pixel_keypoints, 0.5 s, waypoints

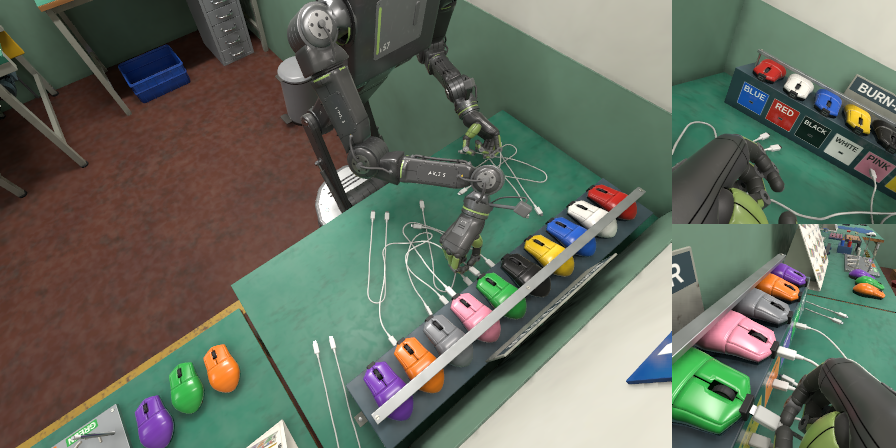R 321 111 799, 32 77 55, -83 51 -22, 0, tips 18 38 105, 19 52 108, 7 43 71, -10 40 63, -21 39 57. L 411 -189 947, -27 96 3, -94 -26 20, 10, tips 17 -29 106, 17 -65 108, 6 -43 74, -10 -40 66, -21 -39 59. Base. Camera 855, -5 -48 -87

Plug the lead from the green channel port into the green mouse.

R627509485635561485628568486t503515491i504485490m500500495r500501495l500501496 L651341500633400501647404499t500501500i500500500m500500500r500500500l501500499 B500500500
